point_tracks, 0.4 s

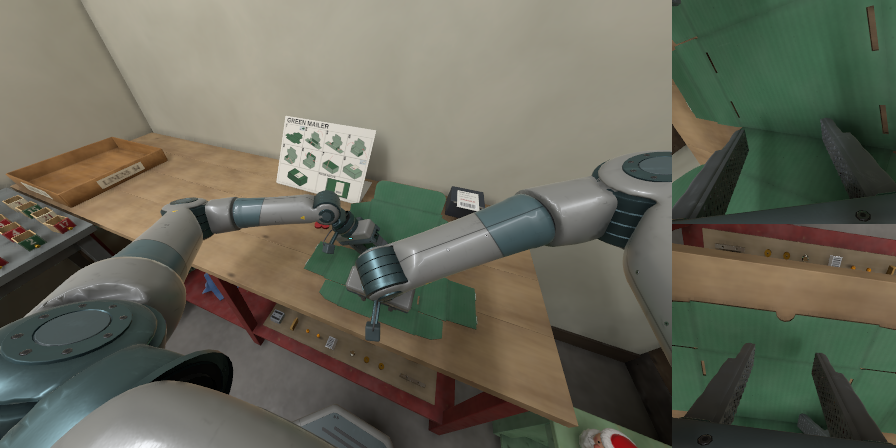R 108 199 580, 14 47 87, -92 -27 29, 60. L 149 108 695, 67 58 47, -64 14 75, 76. Base. Head 26 43. Camera 596, 0 -73 -68
0: (378.1, 290.1, 0.475)
1: (391.9, 305.6, 0.568)
2: (362.0, 294.2, 0.592)
10: (359.1, 236.3, 0.640)
11: (371.2, 257.9, 0.732)
12: (396.1, 257.3, 0.659)
base: (0.000, 0.000, 0.000)
head: (0.461, 0.751)

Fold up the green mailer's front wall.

0: (373.9, 299.1, 0.498)
1: (383.7, 327.9, 0.569)
2: (353.9, 316.2, 0.591)
10: (358.6, 239.3, 0.649)
11: (370.6, 260.6, 0.741)
12: (395.6, 260.0, 0.667)
